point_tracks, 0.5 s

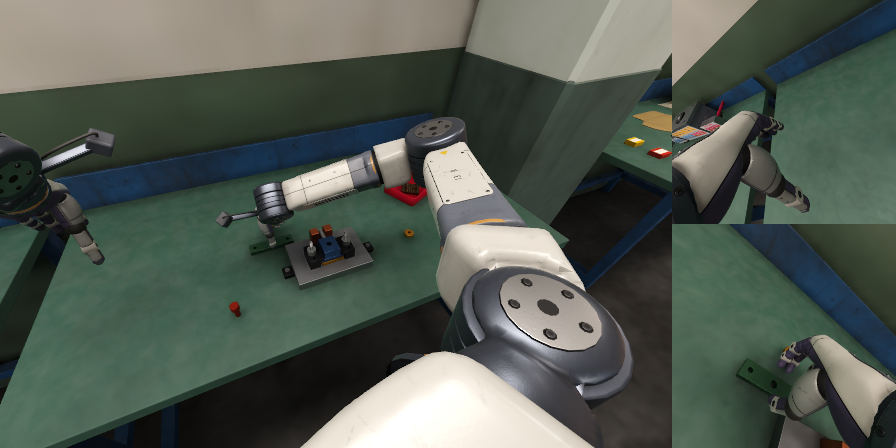R -181 34 758, -1 72 70, -39 -65 66, 41, tips 15 19 125, 24 74 126, 7 74 125, -10 41 66, -22 39 59. L -412 24 457, 0 73 68, 72 47 -51, 96, tips 15 12 123, 21 -106 124, 4 -106 125, -13 -107 122, -28 -104 102. Base. Head -46 43. Camera 582, 0 -73 -68
0: (261.0, 201.8, 0.674)
1: (271.3, 243.3, 0.738)
2: (266.3, 228.3, 0.778)
3: (0.015, 0.019, 0.125)
4: (0.024, 0.074, 0.126)
5: (0.007, 0.074, 0.125)
6: (-0.010, 0.041, 0.066)
7: (-0.022, 0.039, 0.059)
10: (30.9, 175.7, 0.375)
11: (95.3, 256.0, 0.428)
12: (76.7, 220.8, 0.487)
13: (0.015, 0.012, 0.123)
14: (0.021, -0.106, 0.124)
15: (0.004, -0.106, 0.125)
16: (-0.013, -0.107, 0.122)
17: (-0.028, -0.104, 0.102)
base: (0.000, 0.000, 0.000)
head: (-0.803, 0.752)

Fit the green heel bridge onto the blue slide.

0: (263.4, 209.0, 0.693)
1: (272.8, 247.7, 0.759)
2: (268.7, 235.6, 0.792)
3: (0.016, 0.027, 0.124)
4: (0.023, 0.068, 0.125)
5: (0.007, 0.069, 0.125)
7: (-0.021, 0.039, 0.058)
10: (30.8, 175.7, 0.375)
11: (95.3, 256.0, 0.428)
12: (76.7, 220.8, 0.487)
head: (-0.803, 0.751)
